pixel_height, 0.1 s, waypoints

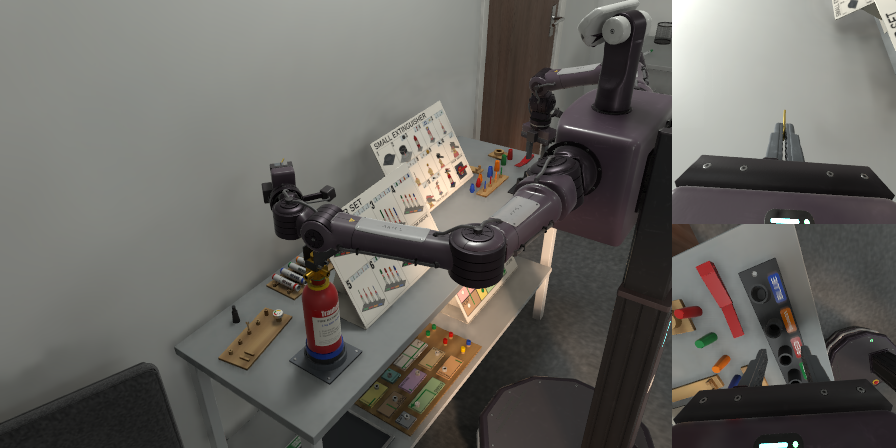R 638 999 1902, 0 100 0, 59 0 -80, 48. L -167 615 1188, -19 -1 98, -2 100 1, 3. Base. Camera 1084, -4 54 84, 100 7 0

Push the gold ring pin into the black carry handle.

R535157087500500500500 L277170467499500501497 B477447543
